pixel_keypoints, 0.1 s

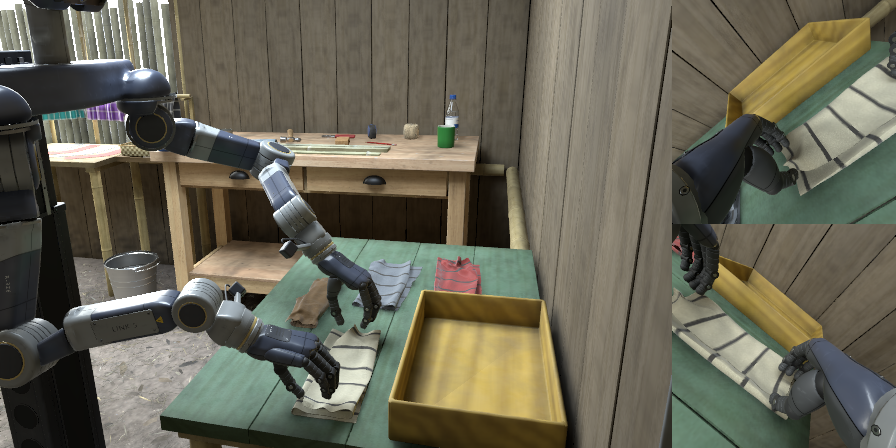R -37 270 955, 33 89 32, 94 -29 -16, 36, tips 15 21 124, 21 72 125, 4 72 126, -13 72 122, -28 75 109. L 33 192 1156, 7 97 23, -94 -2 35, 35, tips 15 -22 124, 21 -72 126, 4 -72 125, -12 -72 121, -28 -75 109. Base. Camera 580, -2 -95 -30

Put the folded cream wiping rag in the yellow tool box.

R449650500458746501491732500i500501500m500500500r500500500l500500500 L509555501499639502528643500t500500501i500500499m500501500r500500500 B500500500
